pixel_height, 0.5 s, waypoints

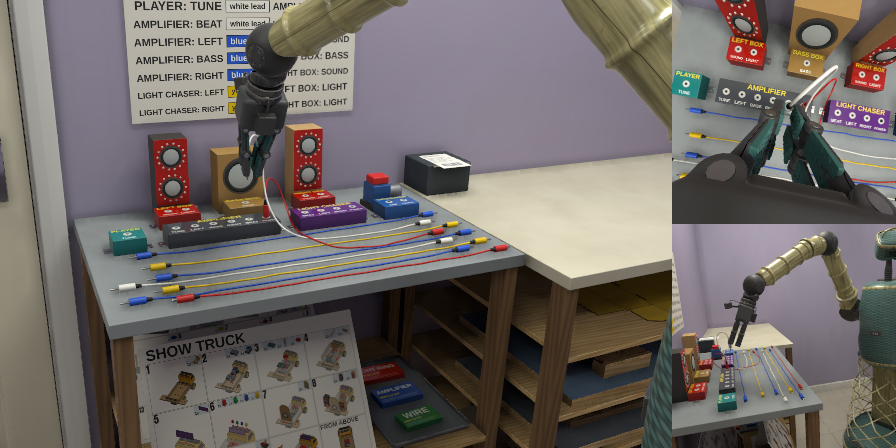R -148 343 1275, -20 92 35, 94 7 34, 11. Base. Camera 503, 1 34 94, 100 -3 0

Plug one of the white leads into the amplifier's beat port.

R251180115513491495489
